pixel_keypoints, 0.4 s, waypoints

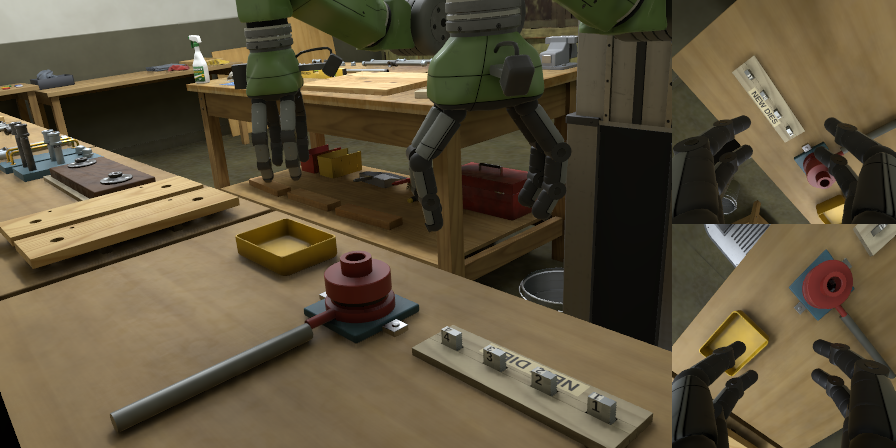R -69 -85 839, 10 93 34, -7 35 -93, 73, tips 18 -49 148, 18 39 147, -18 39 147, -18 -39 148. L 136 -19 557, 10 94 34, -99 11 -2, 79, tips 18 51 147, 18 -44 147, -18 -44 147, -18 44 147. Base. Camera 389, -10 -94 -34

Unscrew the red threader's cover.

R488334441519452451477496434t500492499i500517499m500517499r500482499 L710378523682584493731550549t500486500i500519500m500519500r500481500 B500500500
